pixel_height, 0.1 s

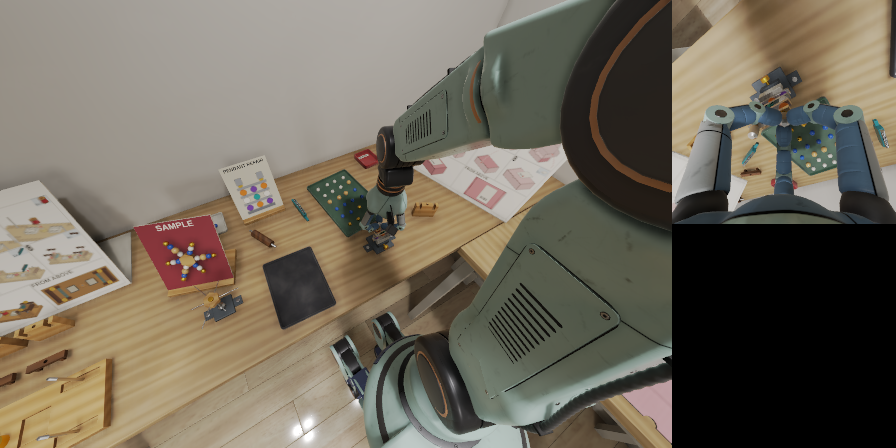R 117 500 342, 0 100 0, -85 0 52, 7, tips 0 -11 131, 11 6 132, -10 6 131. Base. Head -28 55. Camera 605, 0 82 57, 100 0 0

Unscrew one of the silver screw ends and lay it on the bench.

R378225108500500500493t500508494i488493491m512493491
